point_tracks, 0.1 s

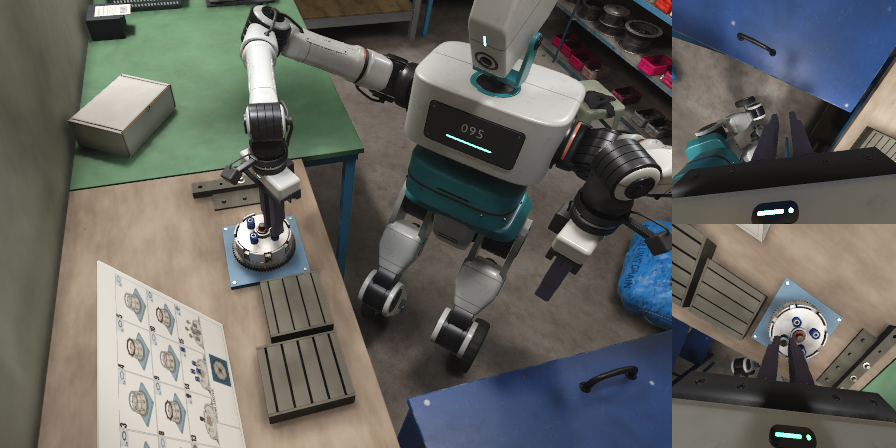R -128 4 993, -4 67 74, -64 -59 49, 16. L 352 104 800, -4 66 75, -67 53 -52, 20. Base. Camera 855, 5 -67 -74
0: (269.5, 182.0, 0.904)
1: (277.9, 230.0, 0.984)
2: (267.8, 219.6, 1.002)
10: (578.0, 239.2, 0.710)
11: (542.3, 293.0, 0.789)
12: (553.0, 278.5, 0.810)
base: (0.000, 0.000, 0.000)

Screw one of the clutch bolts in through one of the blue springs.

0: (269.5, 182.0, 0.904)
1: (276.7, 226.9, 0.990)
2: (269.0, 222.6, 0.996)
10: (578.1, 239.5, 0.710)
11: (542.3, 293.2, 0.790)
12: (553.0, 278.7, 0.810)
